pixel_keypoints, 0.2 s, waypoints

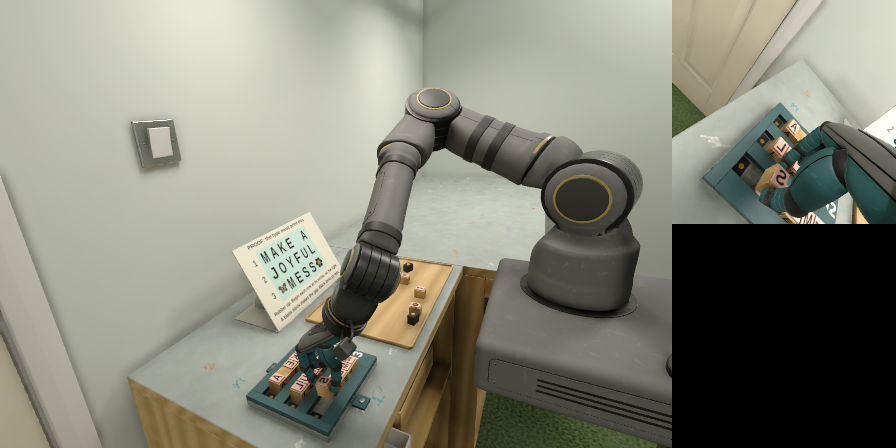R -19 246 541, 18 95 25, -85 2 53, 11, tips 13 22 104, 13 53 106, 6 37 53. Base. Camera 452, -7 -95 -31

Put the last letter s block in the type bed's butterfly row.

R472634501492739506482734496t501512497i502488497m500500500 B500500500
